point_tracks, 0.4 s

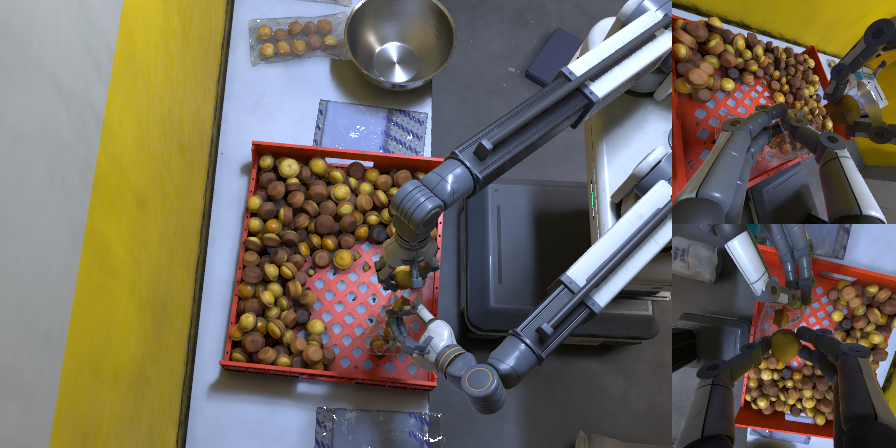R 128 103 1450, -1 54 84, -99 13 -9, 26, tips 0 -22 145, 12 21 146, -12 22 146. L 117 171 1473, -53 -43 73, 40 -89 -23, 0, tips 0 3 146, 12 -4 148, -12 -4 148. Camera 1664, 1 -33 -94
0: (409.3, 245.0, 1.349)
1: (415.9, 276.4, 1.452)
2: (391.5, 279.7, 1.448)
3: (0.000, -0.022, 0.145)
4: (0.012, 0.021, 0.146)
5: (-0.012, 0.022, 0.146)
10: (436.3, 347.8, 1.385)
11: (399.0, 308.6, 1.470)
12: (394.6, 317.7, 1.475)
13: (0.000, 0.003, 0.146)
14: (0.012, -0.004, 0.148)
15: (-0.012, -0.004, 0.148)

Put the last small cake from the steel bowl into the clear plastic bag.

0: (410.9, 257.9, 1.362)
1: (417.4, 287.9, 1.465)
2: (393.8, 290.6, 1.462)
4: (0.012, 0.022, 0.146)
5: (-0.012, 0.021, 0.146)
10: (436.3, 347.8, 1.385)
11: (399.1, 308.7, 1.470)
12: (394.7, 317.7, 1.475)
13: (0.000, -0.007, 0.141)
14: (0.012, 0.006, 0.143)
15: (-0.012, 0.006, 0.143)
